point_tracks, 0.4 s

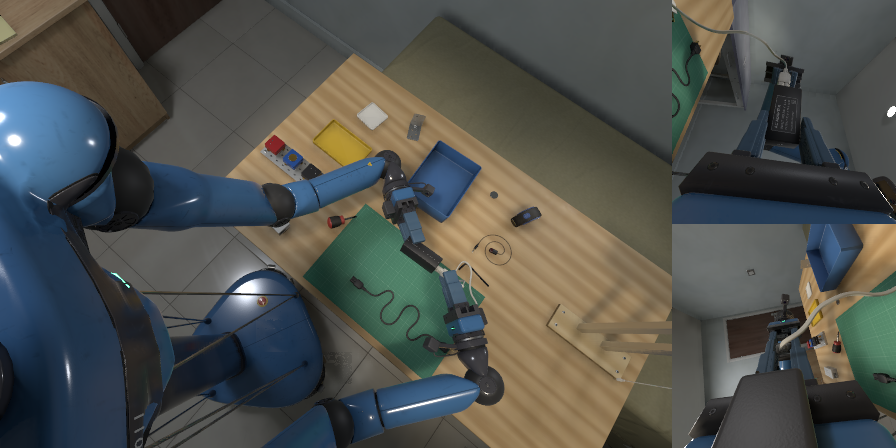R 255 123 784, -19 -90 40, 1 40 91, 21. L 186 42 811, 24 88 -40, 0 -41 -91, 44. Base. Camera 1014, 4 -29 -96
0: (465.3, 331.1, 0.736)
1: (450.1, 274.7, 0.765)
2: (444.9, 279.4, 0.802)
10: (398.1, 197.4, 0.859)
11: (417.3, 235.9, 0.782)
12: (411.6, 245.8, 0.841)
base: (0.000, 0.000, 0.000)

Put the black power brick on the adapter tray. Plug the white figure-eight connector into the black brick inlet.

0: (464.9, 329.9, 0.737)
1: (449.1, 274.1, 0.770)
2: (445.1, 277.8, 0.799)
10: (398.1, 197.6, 0.859)
11: (416.7, 236.9, 0.787)
12: (412.0, 245.2, 0.835)
